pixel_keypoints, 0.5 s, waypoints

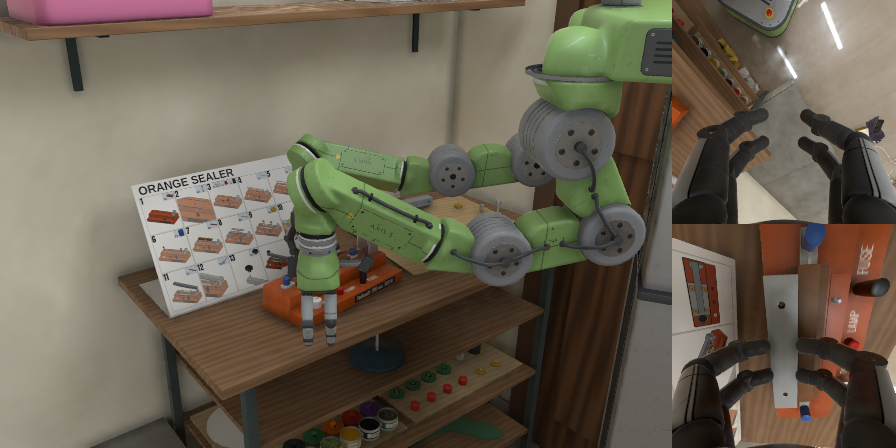R -56 86 1466, 1 92 39, 70 27 -66, 24, tips 18 -20 130, 18 20 131, -18 20 131, -18 -20 131. L -28 178 1068, 1 92 38, 4 38 -92, 35, tips 18 25 147, 18 -25 147, -18 -25 147, -18 25 147. Base. Camera 716, -1 -92 -38

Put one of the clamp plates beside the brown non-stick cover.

R474486502471554498480560505t500506497i500487494m500487494r500513493 L481560500483670498482641502t500501500i500500500m500500500r500500500 B500500500
